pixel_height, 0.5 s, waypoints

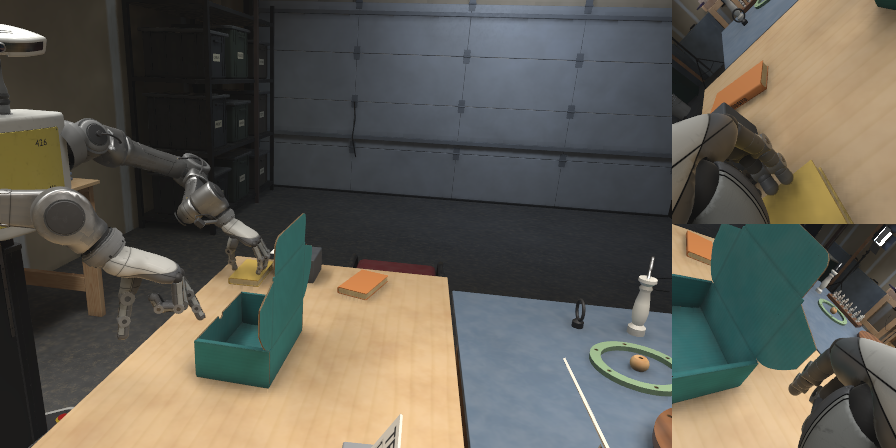R -271 401 742, 7 100 3, 91 -8 40, 73, tips 9 -10 133, 16 112 134, 7 47 80, -11 44 72. L -243 559 1379, 2 100 9, -99 1 16, 60, tips 12 -13 134, 25 -89 135, 7 -89 135, -11 -90 131. Base. Camera 601, 1 29 96, 100 -4 0

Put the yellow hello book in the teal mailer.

R161320200500500500499t500500500i500499500m500500500 L244267042489500501540t496521500i500478500m500479500r500479500 B500500500
